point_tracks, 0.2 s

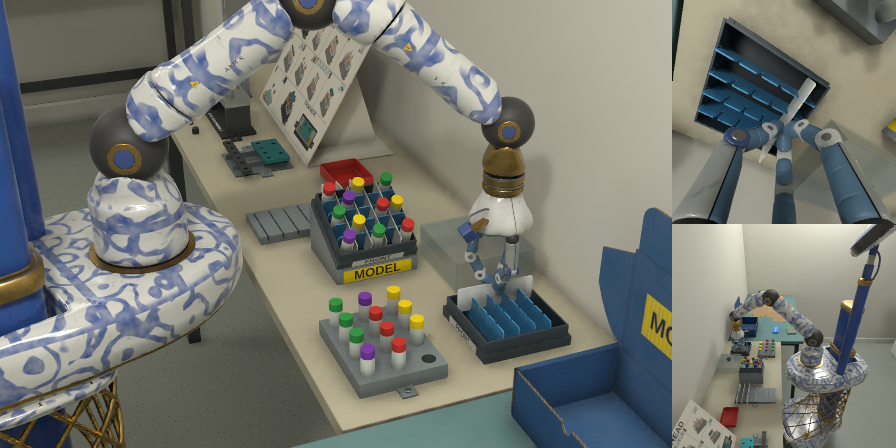R 241 84 1442, 1 89 45, -33 -42 84, 0, tips 0 -8 146, 5 4 146, -6 4 146. Base. Camera 818, -2 -88 -47
0: (500.2, 206.9, 1.388)
1: (497.8, 281.5, 1.434)
2: (491.5, 275.3, 1.451)
3: (0.000, -0.008, 0.146)
4: (0.005, 0.004, 0.146)
5: (-0.006, 0.004, 0.146)
base: (0.000, 0.000, 0.000)

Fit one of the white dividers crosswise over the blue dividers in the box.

0: (499.8, 211.3, 1.392)
1: (499.0, 287.1, 1.433)
2: (489.8, 278.0, 1.458)
3: (-0.001, 0.009, 0.136)
4: (-0.013, -0.008, 0.132)
5: (0.010, -0.009, 0.133)
